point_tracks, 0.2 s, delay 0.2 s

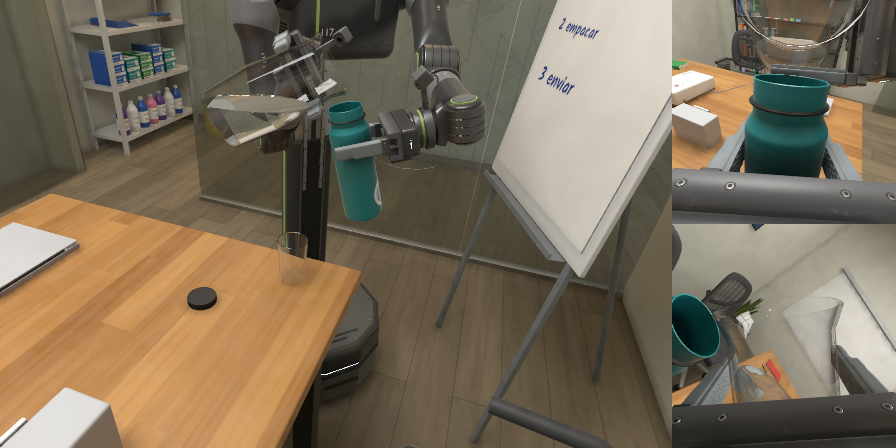R -57 -217 676, 4 52 -85, -42 -77 -49, 99. L 8 -132 739, -98 19 4, -7 -50 86, 67. Camera 665, 6 -86 -51
0: (300.0, 64.2, 0.778)
1: (314.9, 115.3, 0.704)
2: (279.1, 43.6, 0.647)
10: (411.0, 129.8, 0.734)
11: (338.2, 135.4, 0.776)
12: (342.1, 153.7, 0.701)

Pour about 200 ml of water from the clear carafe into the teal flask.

0: (299.8, 64.0, 0.779)
1: (313.0, 112.1, 0.703)
2: (281.5, 45.7, 0.650)
10: (411.2, 129.3, 0.734)
11: (338.6, 135.8, 0.772)
12: (342.1, 151.8, 0.706)
